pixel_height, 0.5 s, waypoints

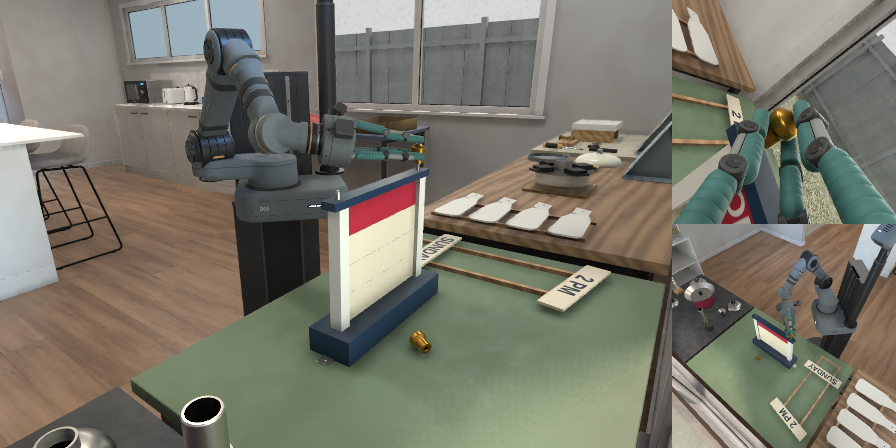R 161 156 934, 98 15 12, 15 -99 3, 27. Base. Camera 489, -1 32 95, 100 2 0

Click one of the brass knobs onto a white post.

R414156317500500500475
